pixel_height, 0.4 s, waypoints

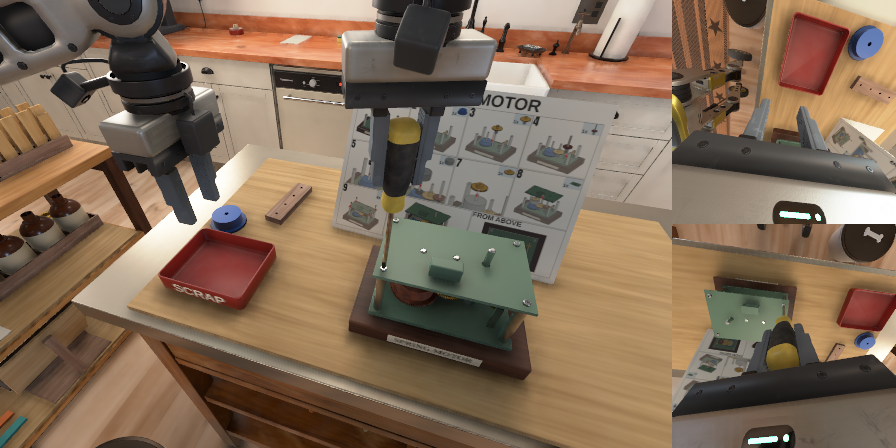R 62 169 277, 1 100 0, -100 1 -5, 29. L -170 233 309, 1 100 0, 30 0 96, 38. Base. Head 18 41. Camera 456, 0 66 76, 100 0 0

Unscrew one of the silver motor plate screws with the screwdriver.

R396172284500388501490 L197201223 B500500500
